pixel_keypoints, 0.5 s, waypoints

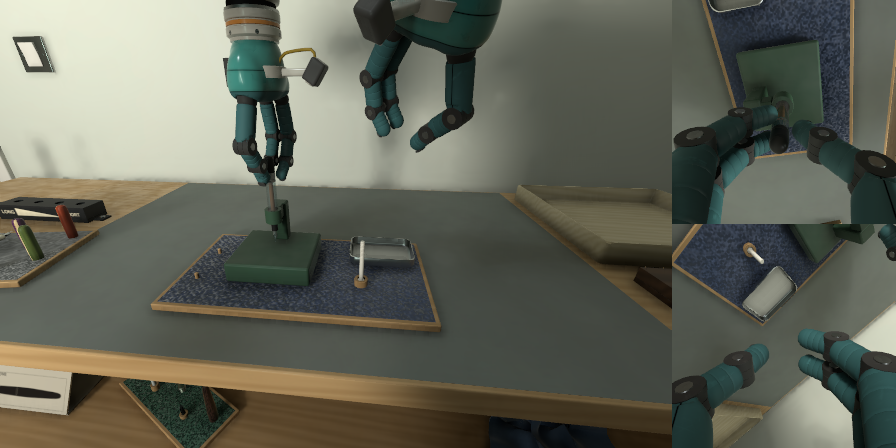R 74 -104 310, -4 57 82, -68 -61 40, 22, tips 0 -21 146, 12 19 147, -12 19 147. L -90 -72 388, 0 90 43, -31 41 -86, 11, tips 0 15 145, 12 -13 147, -12 -12 147. Base. Head 8 25. Camera 1056, 0 -91 -42

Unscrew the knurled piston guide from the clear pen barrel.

R606151501585371498551340503t500500500i500501500m500501500 L423268500434421511432416488t500494499i500506498m500507498 B500500500
